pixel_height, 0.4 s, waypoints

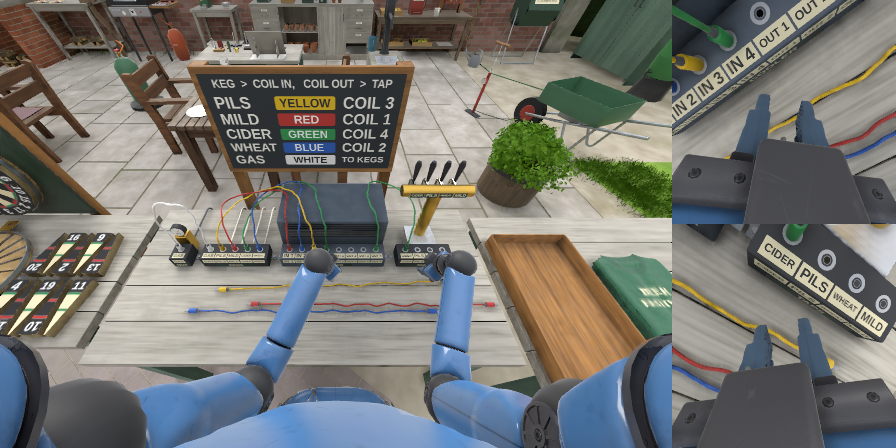R 324 770 432, -7 89 45, 73 -26 63, 29. L -21 770 430, 13 90 42, 71 21 -68, 29. Base. Head 0 50. Camera 877, 0 77 64, 100 0 0

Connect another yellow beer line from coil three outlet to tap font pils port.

R430270102474472465500 L287273102475523535500 B500500500 E500500
